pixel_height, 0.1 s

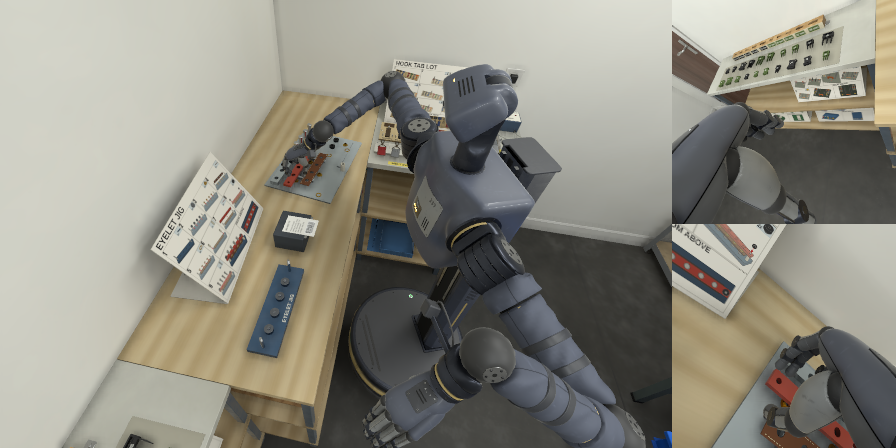R -134 869 1006, 0 100 0, -98 0 18, 40, tips 15 19 124, 24 75 125, 6 74 125, -10 41 66, -21 39 60. L 125 674 142, 0 100 0, 91 0 42, 96, tips 15 12 123, 21 -106 124, 4 -106 125, -13 -107 122, -28 -104 102. Base. Camera 990, 2 76 65, 100 -2 0

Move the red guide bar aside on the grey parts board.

R297163120500507500501t500500500i500500500m500501500r500500500l500500500 L396409316 B500500500
